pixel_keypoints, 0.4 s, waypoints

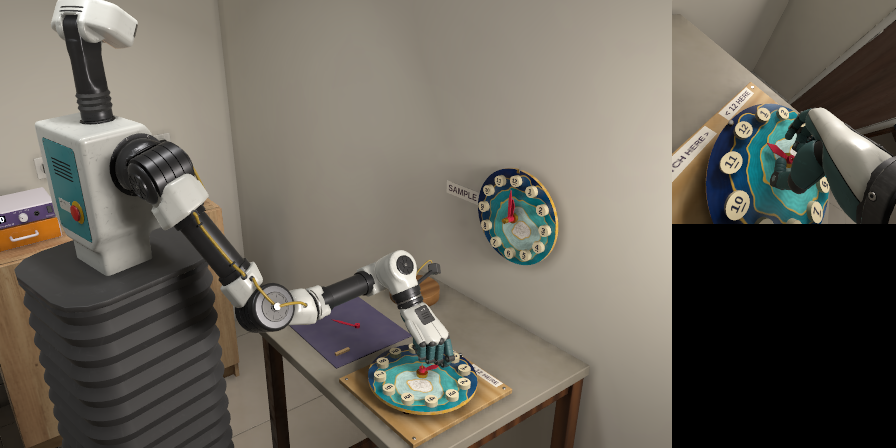R 212 305 1421, 3 91 41, 60 32 -74, 19, tips 17 24 107, 17 71 108, 7 44 74, -10 40 66, -21 39 60. Base. Camera 1729, -4 -91 -41

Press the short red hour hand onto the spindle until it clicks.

R598648512589708513603723509t500500500i500500500m500499499l500500498 B500500500
